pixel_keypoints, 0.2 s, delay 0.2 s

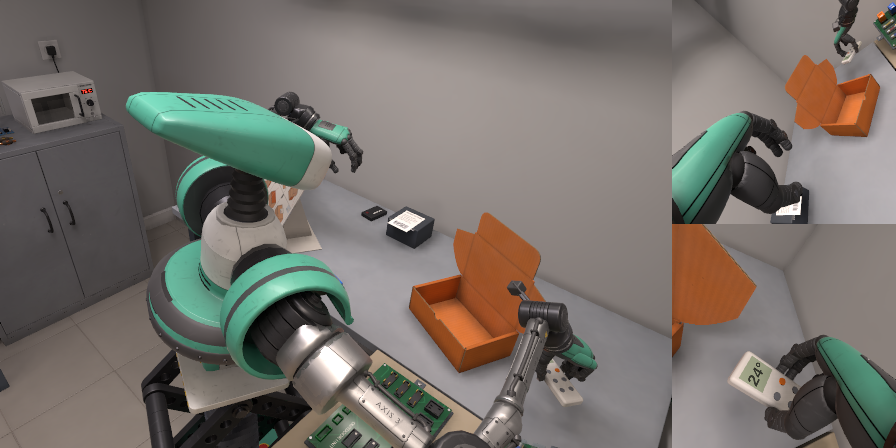R 447 305 898, -5 84 54, 98 -8 21, 40, tips 15 18 124, 24 73 125, 7 73 125, -10 42 56, -22 42 51. L 23 -151 1176, 31 80 51, -89 5 46, 40, tips 15 -19 124, 24 -74 125, 6 -74 125, -10 -40 66, -22 -39 59. Base. Camera 843, 5 -84 -54

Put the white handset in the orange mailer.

R705631532681701523692686536t501511498i499494499m500494499r499500501l501500501 L493353500497416502519412499t500500500i500500500r500500500l501500500 B500500500
